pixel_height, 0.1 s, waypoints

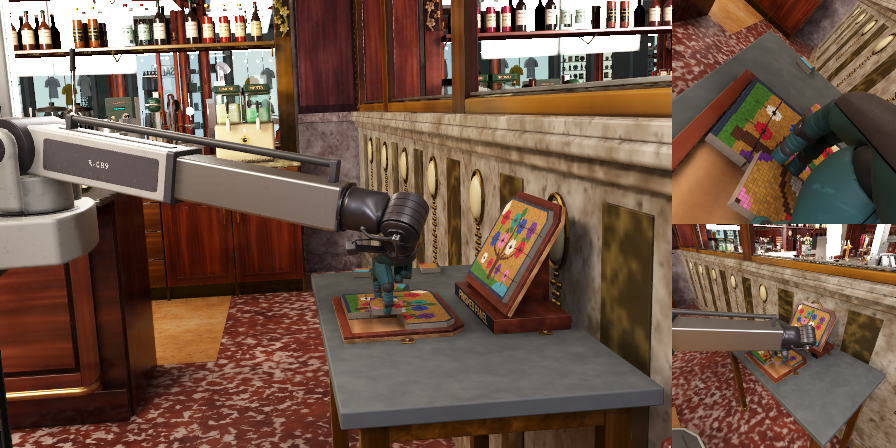R 74 359 1290, -2 98 19, -8 -19 98, 41, tips 15 16 122, 23 72 123, 6 72 123, -8 29 65, -17 31 57. Base. Camera 410, -1 16 99, 100 4 0

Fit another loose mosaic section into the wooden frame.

R383300048500501500485t502521495i499489498m500490497r499500499l501500501 B500500500
